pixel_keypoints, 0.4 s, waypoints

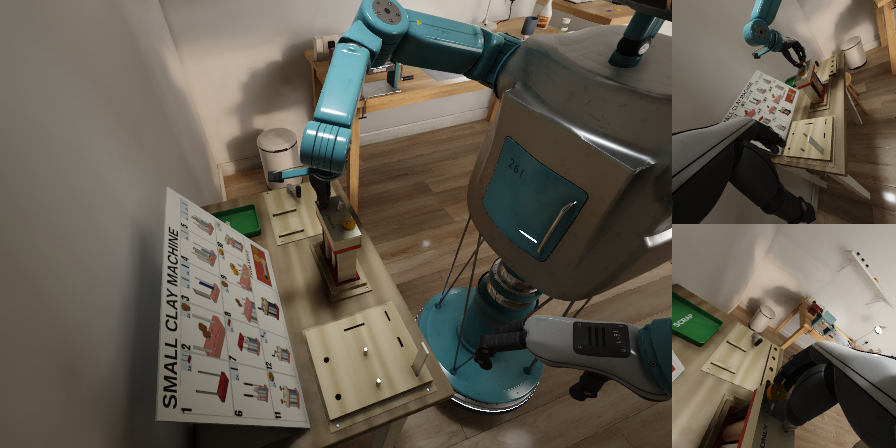R -27 -56 706, 3 69 73, -3 -73 69, 21, tips 15 28 125, 24 64 125, 7 64 125. L 234 177 395, 2 69 72, 90 30 -32, 84, tips 15 3 124, 21 -96 125, 4 -96 125. Base. Camera 667, -3 -69 -72

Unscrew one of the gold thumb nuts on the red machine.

R483389501491463513483455490t501514496i499493498m499495498 L745648500744749498646689502t500500500i500500500m500500500 B500500500
